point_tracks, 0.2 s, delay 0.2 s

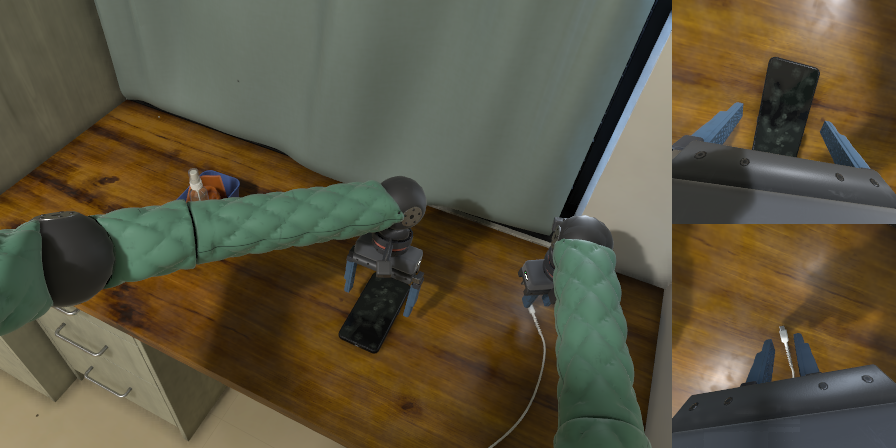R 379 142 1042, -3 54 84, 100 -6 7, 28. L 79 135 1028, -12 81 57, -89 -34 30, 109. Camera 1638, 1 -68 -74
0: (560.0, 268.8, 0.941)
1: (524.1, 299.6, 1.041)
2: (548.9, 297.9, 1.044)
10: (388.9, 244.4, 0.959)
11: (346.3, 282.6, 1.047)
12: (409.8, 309.0, 1.008)

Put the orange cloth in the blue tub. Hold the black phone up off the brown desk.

0: (555.1, 278.2, 0.961)
1: (520.3, 307.6, 1.060)
2: (544.7, 305.8, 1.064)
10: (386.7, 256.9, 0.981)
11: (345.7, 293.3, 1.069)
12: (406.2, 319.4, 1.031)
